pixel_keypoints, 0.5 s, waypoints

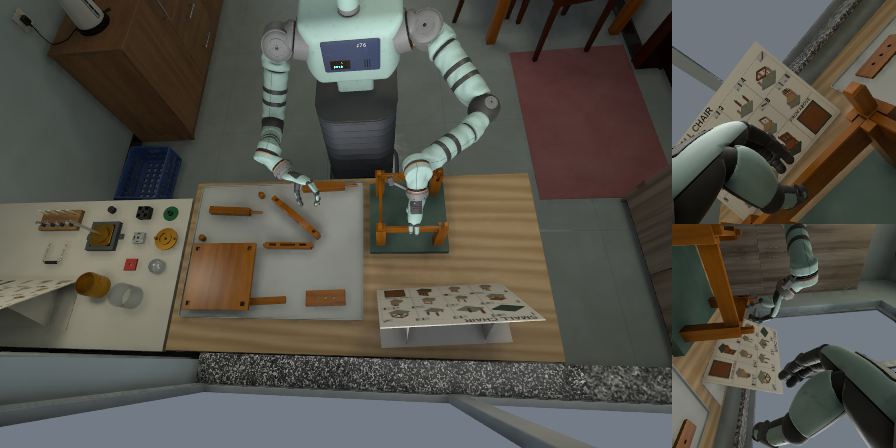R -87 -69 1099, 25 91 32, 82 -2 -58, 52, tips 13 7 104, 18 72 105, 3 72 105. L 244 6 1100, 15 43 89, 2 -90 43, 25, tips 13 -20 104, 18 -59 106, 3 -58 106. Base. Camera 2007, -12 -37 -92

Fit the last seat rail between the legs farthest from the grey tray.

R461413500463468502482466497t500500500i500500500m500500500 L616397396607429405611447400t500501500i500500500
